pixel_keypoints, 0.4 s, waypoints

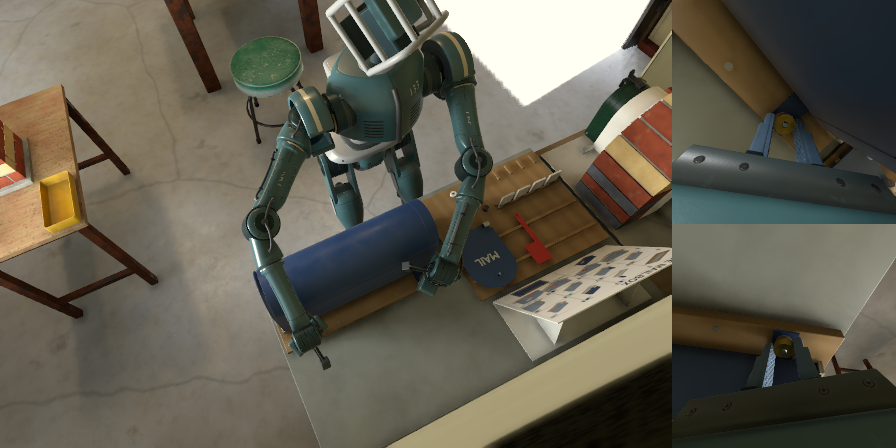R -79 327 1236, -4 22 97, -68 71 -19, 27. L 274 169 1287, -4 22 97, 46 -86 22, 27. Base. Camera 2023, -9 -48 -87

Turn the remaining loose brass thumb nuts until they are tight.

R471665500479663497466663503 L598574500593578497581582502 B500500500
